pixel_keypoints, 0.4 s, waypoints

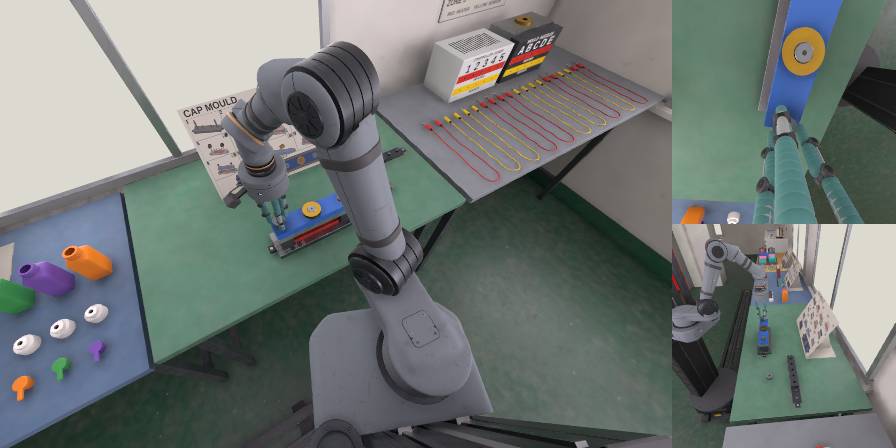R -157 -13 735, 0 55 84, 100 5 -4, 33. Base. Head -8 57. Camera 743, 0 -55 -84

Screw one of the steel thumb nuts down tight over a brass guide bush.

R433449500437484511446499488 B500501500
